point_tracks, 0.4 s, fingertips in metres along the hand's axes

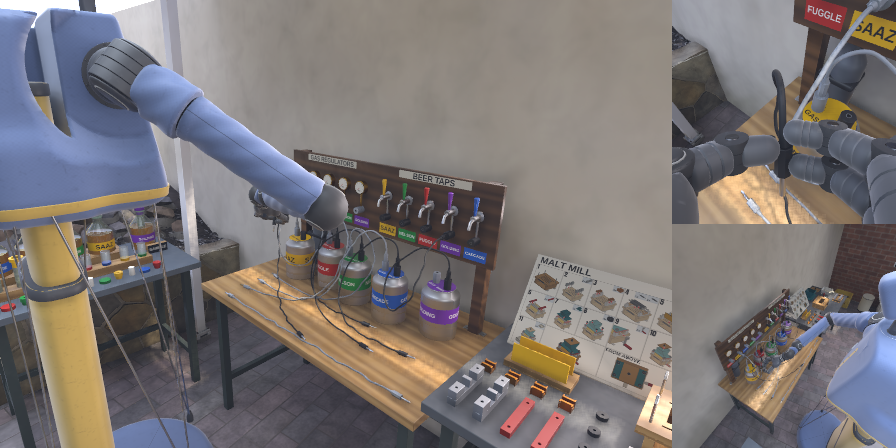R -261 -24 1797, 9 32 94, 99 9 -12, 4, tips 0 -15 159, 15 9 161, -15 15 161. Base. Camera 845, 2 -95 -31
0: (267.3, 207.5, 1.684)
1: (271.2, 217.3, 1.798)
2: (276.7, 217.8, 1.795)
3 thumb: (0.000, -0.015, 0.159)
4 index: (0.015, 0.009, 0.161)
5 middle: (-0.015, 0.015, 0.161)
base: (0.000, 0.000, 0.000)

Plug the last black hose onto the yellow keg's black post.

0: (263.9, 210.4, 1.684)
1: (275.5, 214.6, 1.800)
2: (279.6, 215.3, 1.793)
3 thumb: (0.000, 0.009, 0.142)
4 index: (0.015, -0.012, 0.147)
5 middle: (-0.015, -0.007, 0.147)
